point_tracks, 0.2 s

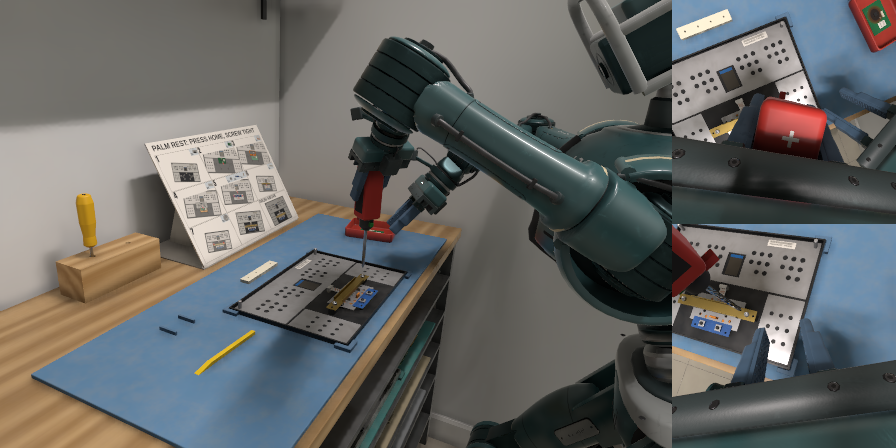R 129 1 1037, -69 69 21, -2 -31 95, 34. L 61 -63 943, -26 72 65, 87 -13 48, 42. Base. Camera 458, 5 -94 -33
0: (433.6, 184.9, 1.012)
1: (395.4, 227.5, 1.012)
2: (392.1, 219.9, 1.063)
10: (384.9, 141.6, 0.866)
11: (378.2, 189.9, 0.958)
12: (352.4, 192.8, 0.928)
base: (0.000, 0.000, 0.000)

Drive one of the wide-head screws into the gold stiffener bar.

0: (434.8, 184.1, 1.017)
1: (397.5, 226.9, 1.015)
2: (392.7, 218.7, 1.066)
10: (384.7, 145.5, 0.869)
11: (376.1, 193.4, 0.959)
12: (354.5, 195.9, 0.934)
